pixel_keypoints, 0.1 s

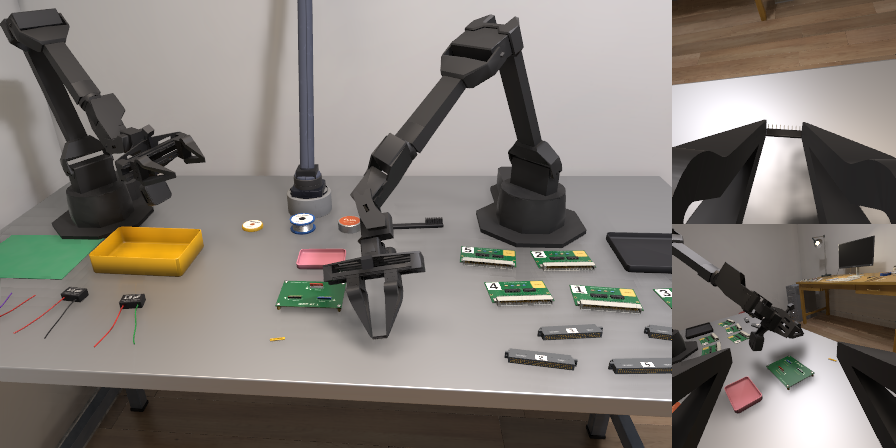R -267 -101 968, 80 30 -52, -60 47 -65, 66. L 63 152 786, 7 94 -33, -95 16 26, 22. Camera 526, -5 -89 -45

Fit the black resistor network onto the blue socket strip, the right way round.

R309391500369400500332429500 L536527517532645521553640509
